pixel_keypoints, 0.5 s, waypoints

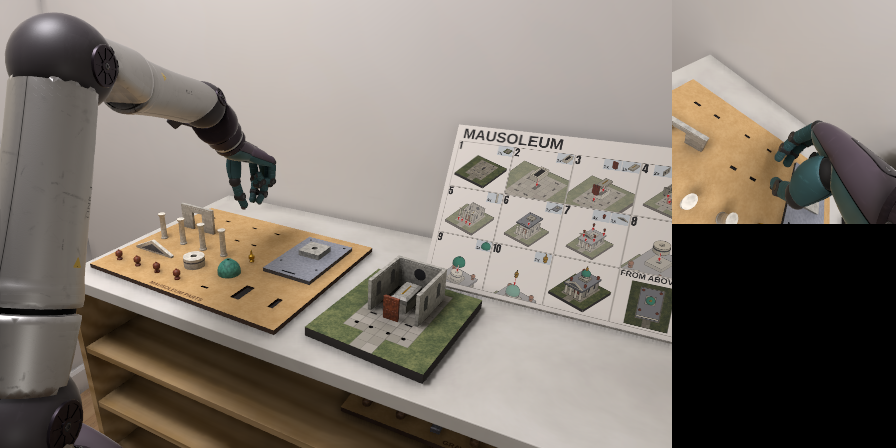R -172 -49 1054, 2 92 39, 53 -34 78, 20, tips 15 29 124, 24 64 125, 7 65 125, -10 40 66, -21 39 59. Base. Camera 486, 0 -92 -40

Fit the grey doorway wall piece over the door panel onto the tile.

R355371571354458570367449568t500499500i500500500m500500500r500500500l499500500 B500500500
